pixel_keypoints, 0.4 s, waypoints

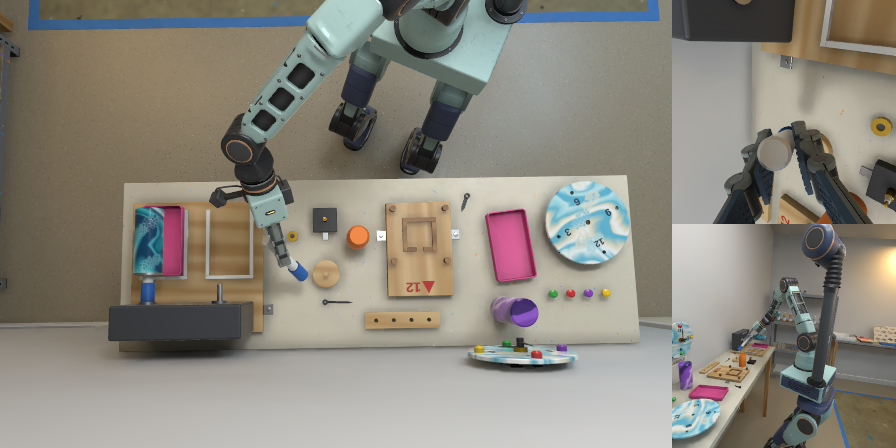R -112 58 1041, 13 71 69, -35 -62 70, 19. Camera 2048, 0 -11 -99

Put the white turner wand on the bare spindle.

R408436557416520528419513518
